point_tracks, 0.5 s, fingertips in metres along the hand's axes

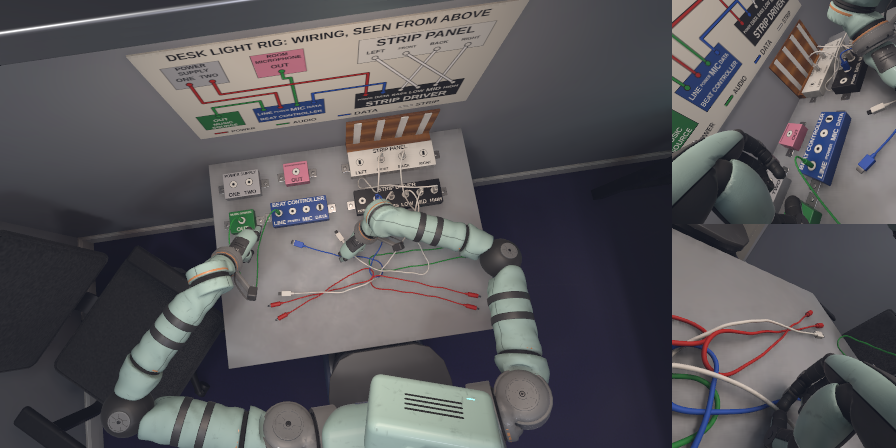R 41 80 1148, 2 16 99, -82 56 -8, 0, tips 15 32 91, 16 44 91, 5 38 53. L -193 52 985, 2 17 99, -34 93 -15, 11, tips 14 -23 91, 14 -57 91, 5 -36 62. Base. Camera 1150, -2 -17 -99
0: (350.8, 247.2, 1.030)
1: (352.8, 249.8, 1.149)
2: (346.8, 253.9, 1.148)
3 thumb: (0.015, 0.032, 0.091)
4 index: (0.016, 0.044, 0.091)
5 middle: (0.005, 0.038, 0.053)
10: (241.1, 238.3, 0.867)
11: (250.8, 251.2, 0.983)
12: (255.7, 238.8, 0.988)
13 thumb: (0.014, -0.023, 0.091)
14 index: (0.014, -0.057, 0.091)
15 middle: (0.005, -0.036, 0.062)
base: (0.000, 0.000, 0.000)

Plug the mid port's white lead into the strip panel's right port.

0: (351.0, 246.6, 1.023)
1: (354.4, 248.5, 1.143)
2: (345.2, 254.9, 1.140)
3 thumb: (0.015, 0.023, 0.091)
4 index: (0.014, 0.057, 0.092)
5 middle: (0.005, 0.036, 0.063)
10: (241.1, 238.3, 0.867)
11: (250.8, 251.1, 0.983)
12: (255.7, 238.8, 0.988)
13 thumb: (0.015, -0.023, 0.091)
14 index: (0.014, -0.056, 0.091)
